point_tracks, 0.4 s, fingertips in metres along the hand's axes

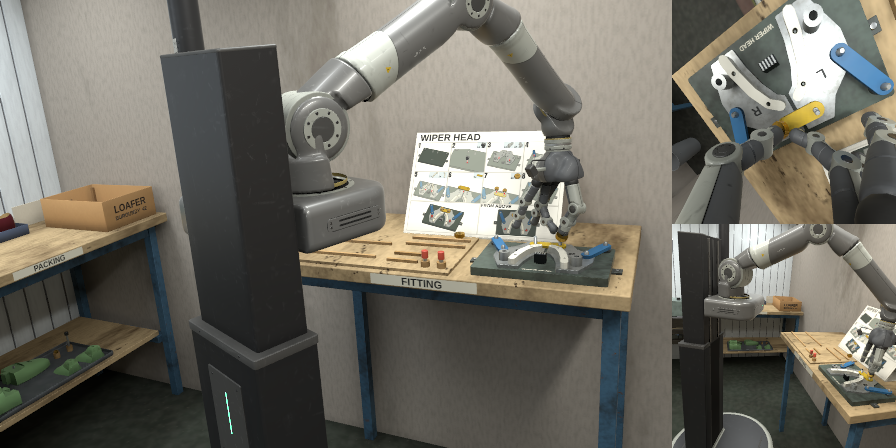R 522 4 1437, 7 99 14, -47 -9 88, 7, tips 0 -13 175, 30 106 170, 0 17 176, -30 106 170. Base. Camera 523, -9 -96 -27
0: (557.4, 173.5, 1.420)
1: (562.8, 225.4, 1.425)
2: (553.7, 224.3, 1.449)
3 thumb: (0.000, -0.013, 0.175)
4 index: (0.030, 0.106, 0.170)
5 middle: (0.000, 0.017, 0.176)
6 ring: (-0.030, 0.106, 0.170)
base: (0.000, 0.000, 0.000)

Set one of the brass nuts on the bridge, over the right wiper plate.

0: (557.2, 173.6, 1.422)
1: (562.9, 225.4, 1.426)
2: (553.1, 224.3, 1.452)
4 index: (0.030, 0.107, 0.170)
5 middle: (0.000, 0.019, 0.176)
